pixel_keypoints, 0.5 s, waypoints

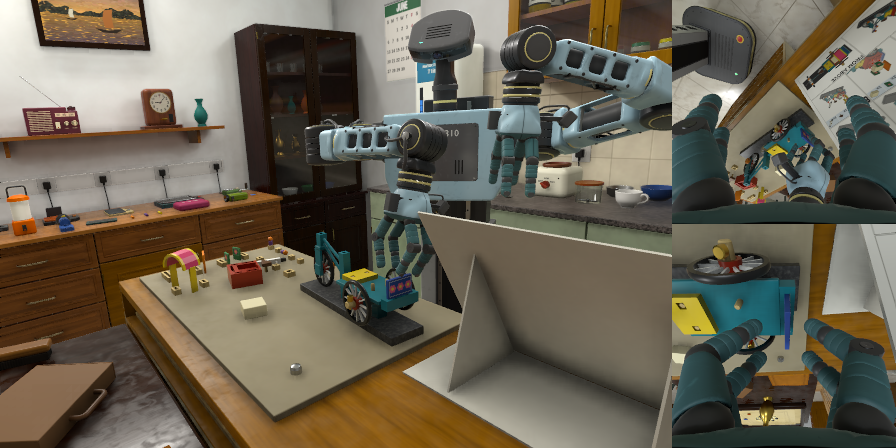R 112 72 771, -17 98 8, 54 16 -83, 38, tips 19 -27 131, 19 26 131, -19 26 131, -19 -26 131. L 309 -73 766, -3 97 25, -18 24 -95, 112, tips 19 66 131, 19 -66 131, -19 -66 131, -19 66 131. Base. Camera 404, -6 -97 -23

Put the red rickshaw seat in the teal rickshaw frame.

R503424615484506644512520591t500471500i500530500m500530500r500469500 L681334501680446500665430500t500500500i500500500m500500500r500500500 B500500500
